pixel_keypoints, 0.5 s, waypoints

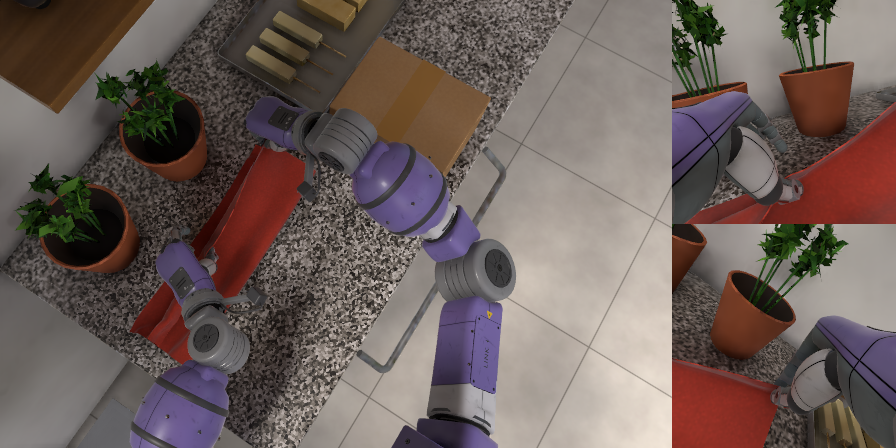R -119 -139 1003, -20 11 97, -82 -57 -10, 0, tips 15 38 124, 16 52 126, 6 45 63, -10 43 56. L -235 30 1019, 0 -35 94, 73 64 24, 22, tips 15 -21 124, 15 -73 125, 7 -43 74, -10 -40 66. Camera 1023, 0 -28 -96

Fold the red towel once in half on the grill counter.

R435344500434380500422368500t501514495i502487495m500500500r500499501 L338592494362557495343538496t500497500i500502500m500500500r500500500
